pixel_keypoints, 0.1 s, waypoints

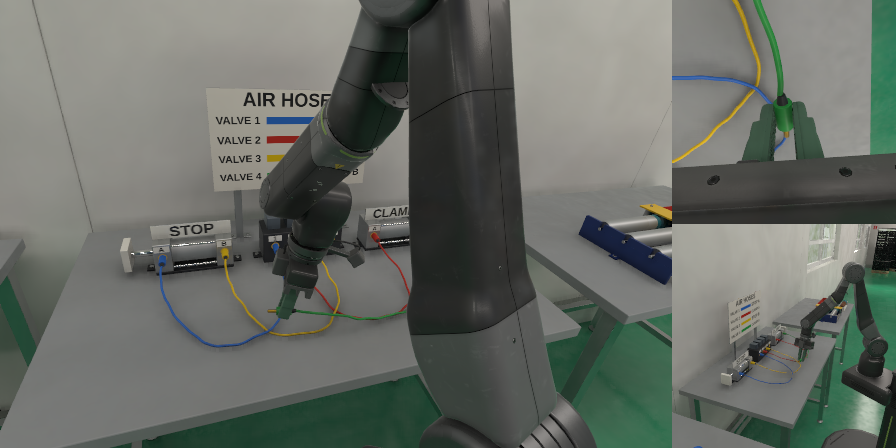R -94 154 701, -33 84 42, 10 48 -87, 15. Base. Camera 1423, 7 -88 -47

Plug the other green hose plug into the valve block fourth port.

R486522575469588571466598591 B500500500
